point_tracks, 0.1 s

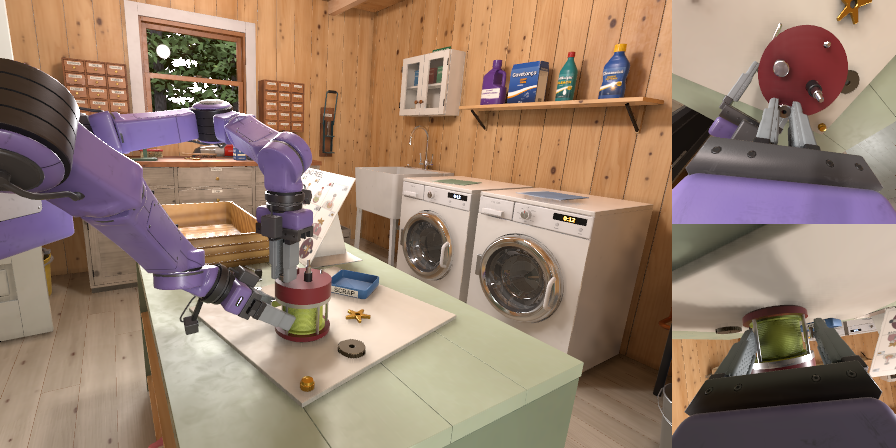R -115 171 741, 68 47 56, -53 -22 82, 80. L -97 91 707, -4 97 23, 86 15 -49, 18. Base. Camera 394, 4 -97 -23
0: (223.9, 287.5, 0.673)
1: (286.8, 321.6, 0.700)
2: (266.1, 300.8, 0.782)
10: (283.6, 208.5, 0.679)
11: (291.2, 273.9, 0.698)
12: (275.0, 269.5, 0.717)
base: (0.000, 0.000, 0.000)

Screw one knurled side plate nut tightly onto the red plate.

0: (224.0, 287.5, 0.674)
1: (285.7, 320.6, 0.704)
2: (267.2, 301.8, 0.778)
10: (284.0, 210.3, 0.680)
11: (284.8, 275.3, 0.699)
12: (282.4, 271.5, 0.717)
